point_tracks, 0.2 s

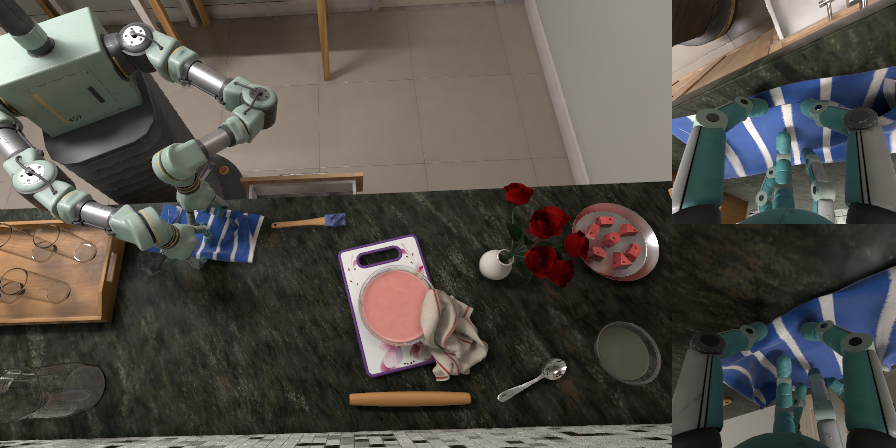R -374 69 1029, 14 25 96, -40 -87 28, 41, tips 0 -29 147, 25 14 147, -25 14 147. L -362 -24 1064, 2 48 88, 99 -13 5, 40, tips 0 28 146, 24 -14 146, -25 -14 146. Base. Camera 1899, -4 -35 -93
0: (174.8, 239.0, 0.914)
1: (201.9, 258.2, 1.020)
2: (195.4, 238.3, 1.038)
3: (0.000, -0.029, 0.147)
4: (0.025, 0.014, 0.147)
5: (-0.025, 0.014, 0.147)
10: (192.4, 191.1, 0.959)
11: (218.2, 213.2, 1.066)
12: (196.8, 216.1, 1.063)
13: (0.000, 0.028, 0.146)
14: (0.024, -0.014, 0.146)
15: (-0.025, -0.014, 0.146)
base: (0.000, 0.000, 0.000)

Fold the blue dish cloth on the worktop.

0: (174.8, 238.9, 0.915)
1: (202.0, 258.2, 1.021)
2: (195.3, 238.1, 1.038)
4: (0.025, 0.015, 0.147)
5: (-0.025, 0.015, 0.147)
10: (192.6, 191.4, 0.961)
11: (218.7, 213.4, 1.067)
12: (196.7, 216.3, 1.064)
14: (0.027, -0.015, 0.147)
15: (-0.024, -0.014, 0.146)
